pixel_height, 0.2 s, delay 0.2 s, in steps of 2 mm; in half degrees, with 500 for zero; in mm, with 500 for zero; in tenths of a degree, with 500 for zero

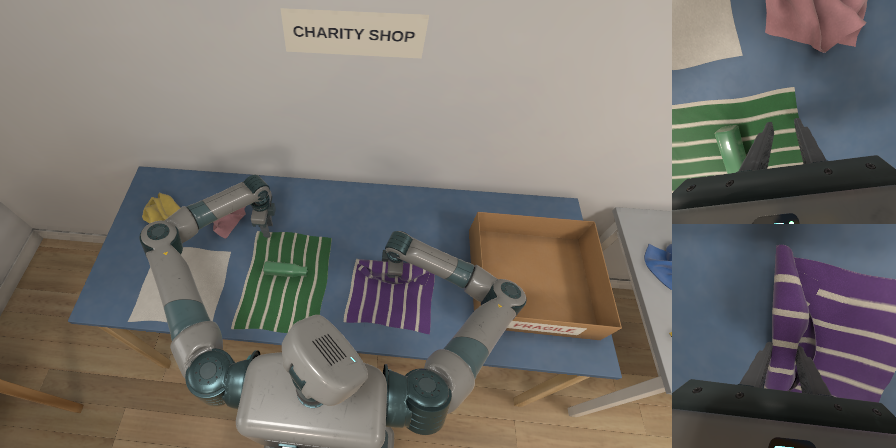R 183 1385 672, 2 99 17, -10 17 -98, 42. L -281 1342 820, 0 100 0, 11 0 99, 39. Base. Camera 2245, -1 85 53, 100 2 0

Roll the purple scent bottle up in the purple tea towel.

R391267432529500498495 L267228451 B500500500
